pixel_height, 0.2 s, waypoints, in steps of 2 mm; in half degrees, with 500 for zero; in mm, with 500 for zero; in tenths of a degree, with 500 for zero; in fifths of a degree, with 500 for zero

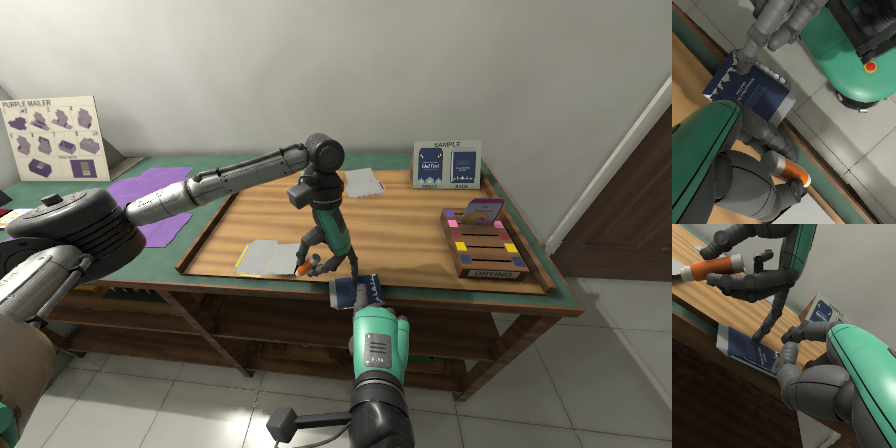R 26 421 196, 6 84 53, 12 -54 83, 0, tips 33 78 94, 29 110 121, 6 40 64, -9 37 59, -22 38 54. L -82 378 299, -63 77 -3, -74 -59 33, 12, tips 16 -32 124, 21 -59 127, 4 -58 126, -20 -140 101, -20 -37 55. Base. Head 18 29. Camera 1204, -5 67 74, 100 7 0

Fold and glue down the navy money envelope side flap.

R373317390492488500500t500500500i500499500m500500500r500500500l500500500 L307265411500500504488t501489497i499508497m500505498r498503502l500501501 B500500500
